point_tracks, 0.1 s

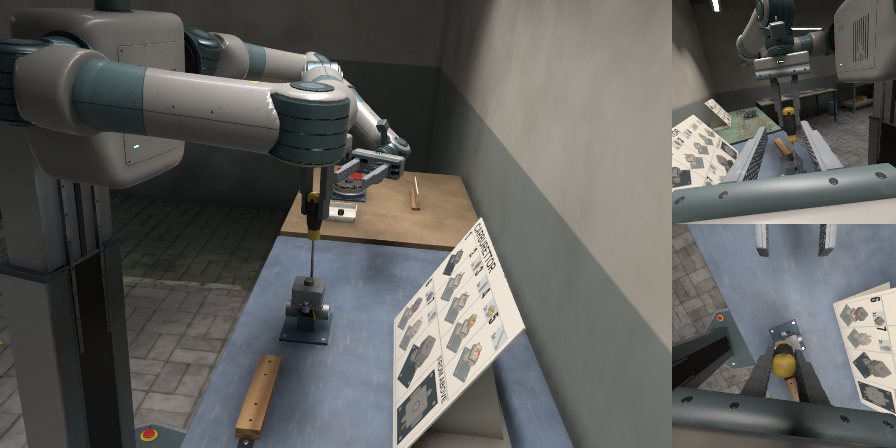R -43 -28 1155, -6 93 37, 82 26 -52, 33. L 35 -99 1261, -45 34 -83, -89 -22 39, 56. Base. Camera 660, 6 -93 -37
0: (316.9, 152.2, 1.111)
1: (304.0, 206.3, 1.169)
2: (324.6, 212.7, 1.142)
10: (371.8, 165.1, 1.360)
11: (335.4, 175.4, 1.276)
12: (366.3, 182.0, 1.246)
base: (0.000, 0.000, 0.000)

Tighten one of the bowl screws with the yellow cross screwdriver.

0: (316.5, 154.6, 1.113)
1: (309.0, 210.9, 1.160)
2: (318.3, 212.4, 1.155)
10: (371.9, 165.2, 1.360)
11: (335.4, 175.4, 1.276)
12: (366.4, 182.0, 1.246)
